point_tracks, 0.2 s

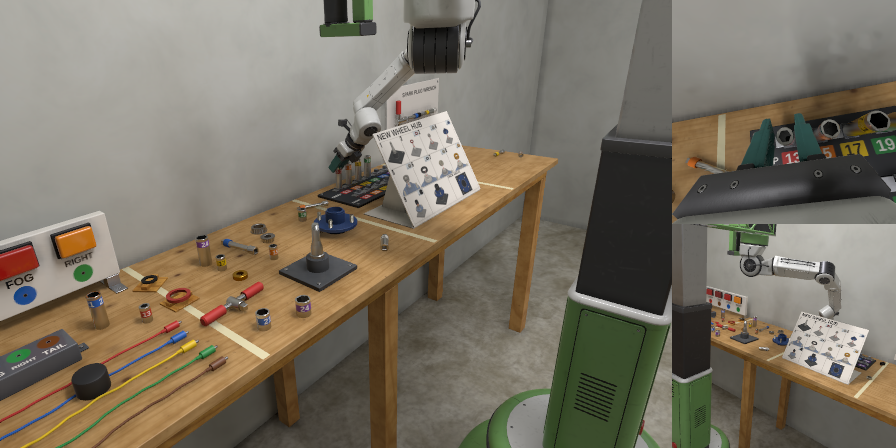R 2 -206 1653, -46 53 71, 67 -32 67, 30. Base. Camera 567, -5 -92 -40
0: (351.7, 143.5, 1.567)
1: (330.8, 167.2, 1.636)
2: (340.2, 163.8, 1.669)
base: (0.000, 0.000, 0.000)

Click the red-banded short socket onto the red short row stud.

0: (352.2, 130.9, 1.539)
1: (330.9, 155.6, 1.607)
2: (340.4, 152.4, 1.641)
